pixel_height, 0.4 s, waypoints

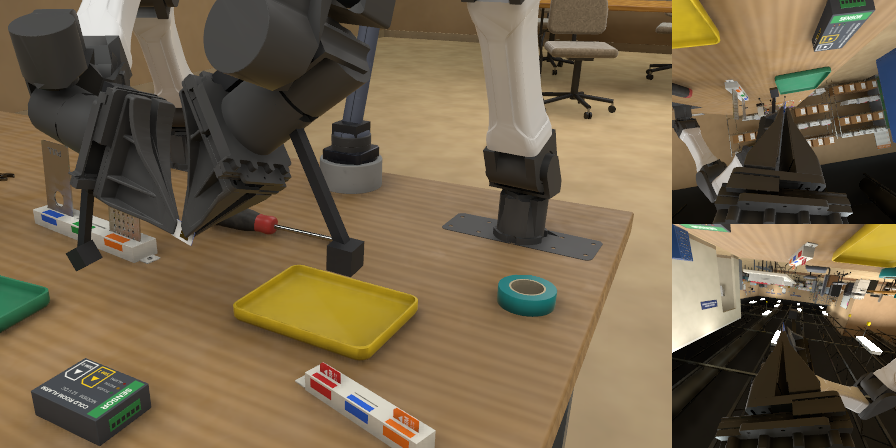R -147 220 548, 77 18 -61, 54 31 78, 0. L -120 215 530, -74 61 28, -55 -31 -77, 4. Camera 350, 0 37 93, 100 0 0

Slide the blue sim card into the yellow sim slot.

L197222136500501500511
